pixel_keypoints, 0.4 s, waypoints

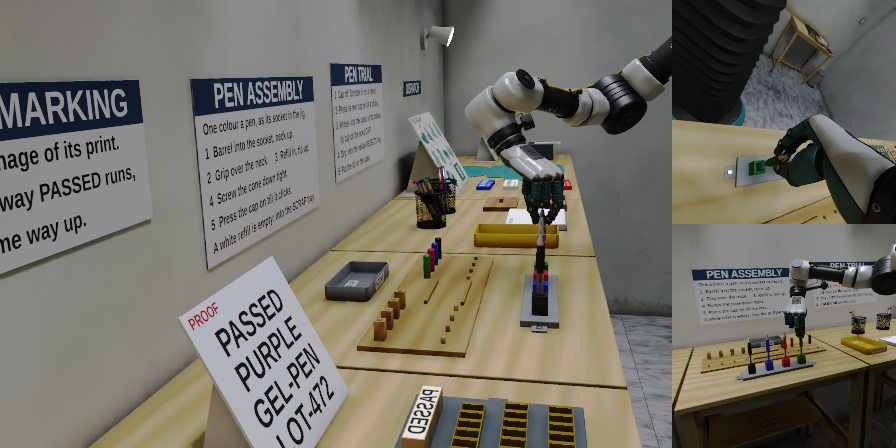R 380 -12 1292, 5 98 20, 67 11 -73, 4, tips 15 36 124, 24 56 125, 6 55 125, -10 40 66, -21 39 59. Base. Camera 394, -5 -98 -20

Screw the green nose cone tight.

R703393501701488502705491501t501512496i499494498m500495498r500500496l501500496 B500500500
